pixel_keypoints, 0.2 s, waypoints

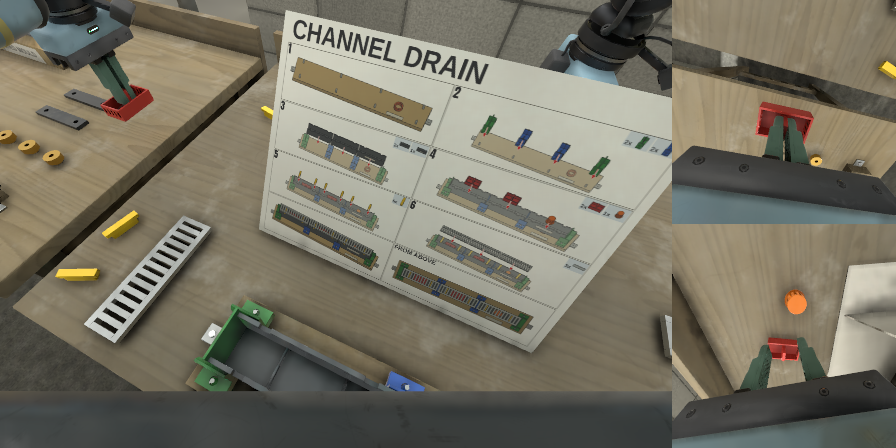R 309 -147 479, -12 52 84, -30 79 -53, 37. L -369 -226 521, 0 56 83, -40 76 -51, 5. Base. Head 0 56. Camera 415, 0 -56 -83

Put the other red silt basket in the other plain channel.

R728259533672349524667376535 L239189500284310503293301498 B500500500 E499500
